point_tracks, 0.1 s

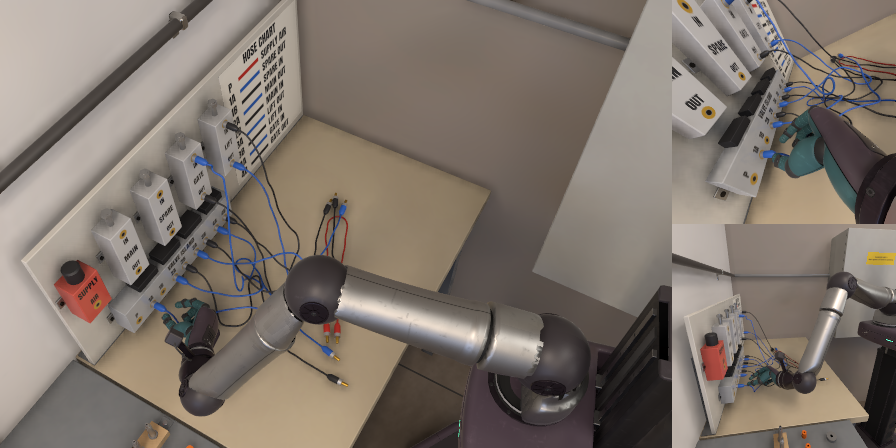R -323 175 1360, -74 -17 65, 58 -63 51, 9, tips 15 29 124, 15 64 125, 7 43 73, -10 40 66, -22 39 59. Base. Camera 1280, 0 -59 -80
0: (210.9, 326.8, 1.283)
1: (168.2, 315.9, 1.353)
2: (178.5, 305.7, 1.368)
3: (0.015, 0.029, 0.124)
4: (0.015, 0.064, 0.125)
5: (0.007, 0.043, 0.073)
6: (-0.010, 0.040, 0.066)
7: (-0.022, 0.039, 0.059)
base: (0.000, 0.000, 0.000)

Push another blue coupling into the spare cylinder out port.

0: (234.3, 324.7, 1.233)
1: (194.6, 315.0, 1.315)
2: (205.1, 305.0, 1.328)
3: (0.016, 0.030, 0.124)
5: (0.006, 0.044, 0.074)
6: (-0.010, 0.041, 0.066)
7: (-0.021, 0.039, 0.059)
